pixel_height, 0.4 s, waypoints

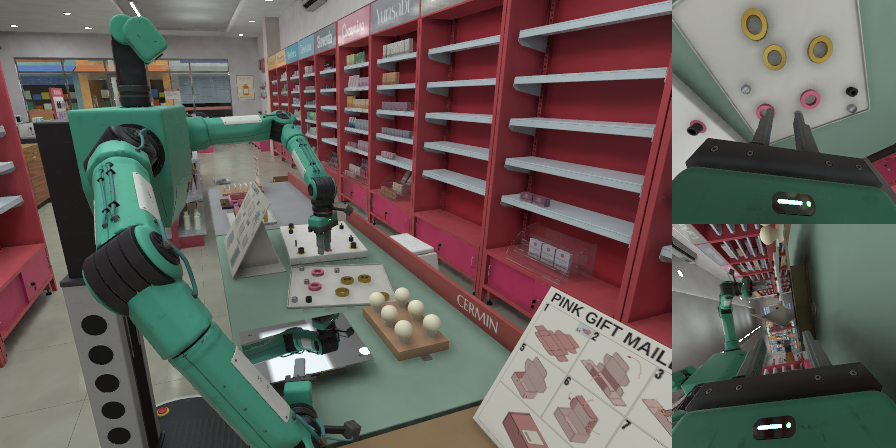R -80 547 689, -6 9 99, 4 100 -9, 55. L -49 494 1273, 0 100 0, -52 0 -86, 30. Base. Camera 618, -1 30 95, 100 2 0

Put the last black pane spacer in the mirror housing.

R300378068500500500500 L310268102499527500501 B500500500
